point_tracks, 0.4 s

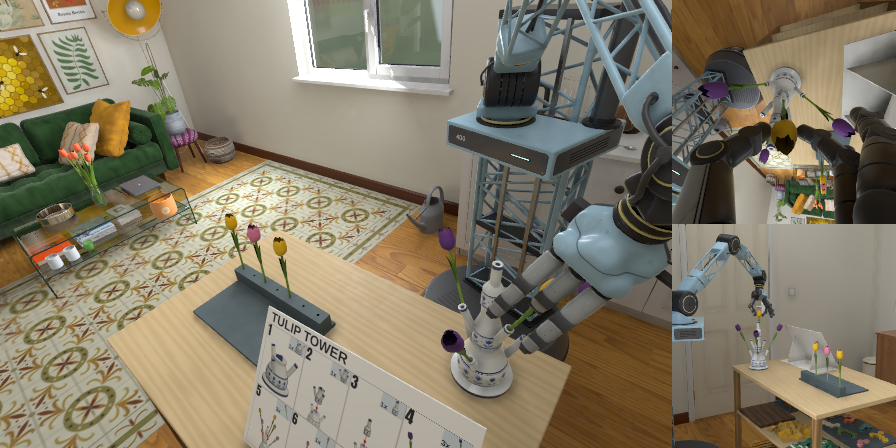R 327 99 547, -2 57 82, -83 45 -33, 32, tips 0 -29 175, 30 94 176, 0 27 178, -30 95 177. Base. Camera 776, -11 -83 -54
0: (607.0, 248.2, 0.448)
1: (567.2, 281.0, 0.556)
2: (544.8, 299.0, 0.538)
3: (0.000, -0.029, 0.175)
4: (0.030, 0.094, 0.176)
5: (0.000, 0.027, 0.178)
6: (-0.030, 0.095, 0.177)
base: (0.000, 0.000, 0.000)

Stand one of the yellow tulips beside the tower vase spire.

0: (615.4, 240.2, 0.434)
1: (578.2, 271.1, 0.546)
2: (544.3, 298.4, 0.520)
3: (0.000, -0.043, 0.175)
4: (0.030, 0.113, 0.166)
5: (0.000, 0.040, 0.178)
6: (-0.030, 0.113, 0.166)
